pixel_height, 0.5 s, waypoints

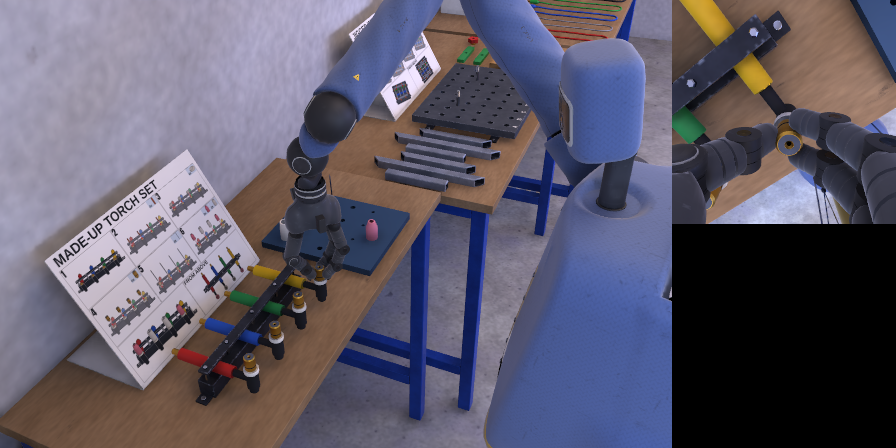R -84 914 1131, 0 100 0, 91 0 41, 7, tips 0 -15 176, 15 13 177, -15 14 177. Base. Camera 998, -3 58 81, 100 5 0

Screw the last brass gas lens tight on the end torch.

R317266086500613500493t500517492i500489495m500489495 B500500500
